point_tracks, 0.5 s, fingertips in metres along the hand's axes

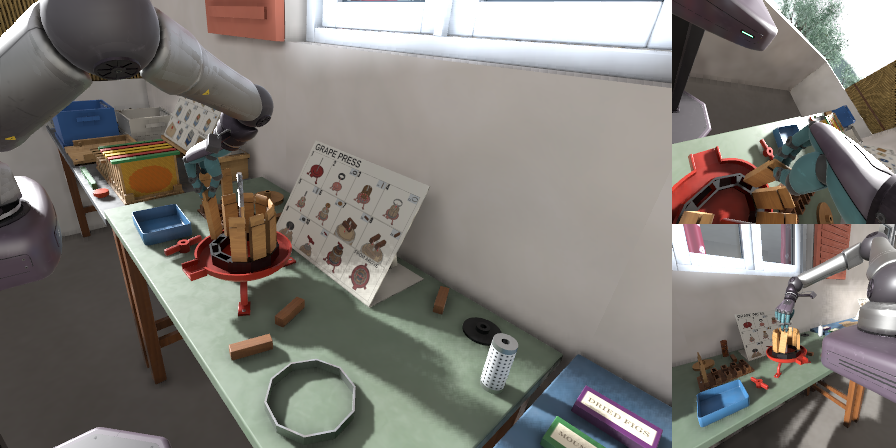R -283 -73 854, -8 79 60, -96 -22 17, 2, tips 15 37 124, 23 54 126, 7 54 125, -10 42 56, -22 42 51. Base. Camera 569, 5 -89 -46
0: (198.6, 139.5, 0.781)
1: (210.5, 191.0, 0.852)
2: (201.6, 188.9, 0.856)
3 thumb: (0.015, 0.037, 0.124)
4 index: (0.023, 0.054, 0.126)
5 middle: (0.007, 0.054, 0.125)
6 ring: (-0.010, 0.042, 0.056)
7 little: (-0.022, 0.042, 0.051)
base: (0.000, 0.000, 0.000)

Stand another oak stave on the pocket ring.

0: (201.4, 141.9, 0.784)
1: (212.8, 192.9, 0.855)
2: (204.6, 190.9, 0.858)
3 thumb: (0.018, 0.059, 0.115)
4 index: (0.021, 0.043, 0.121)
5 middle: (0.006, 0.044, 0.120)
6 ring: (-0.010, 0.042, 0.057)
7 little: (-0.021, 0.042, 0.051)
